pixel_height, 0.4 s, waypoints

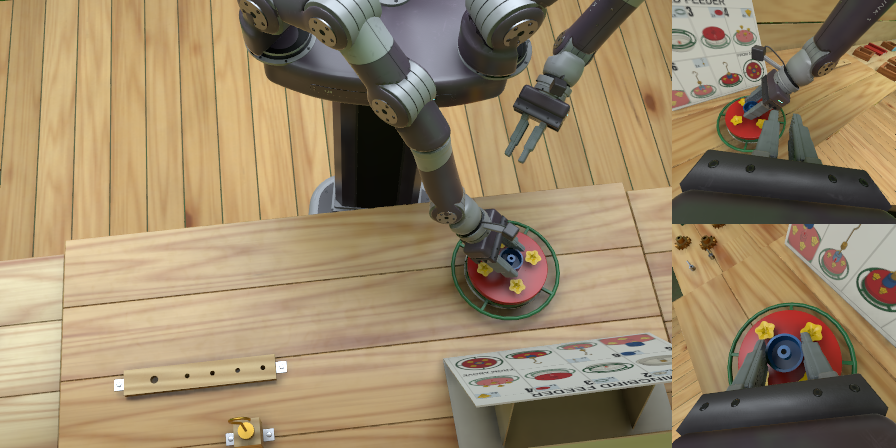R 328 1508 606, 65 73 -22, -32 1 -95, 47. L 324 1362 767, -48 44 -76, -84 1 54, 18. Base. Camera 1589, -2 91 41, 100 2 0

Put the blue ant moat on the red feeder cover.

R509260077501501501490 L516153227500500499500 B500500500
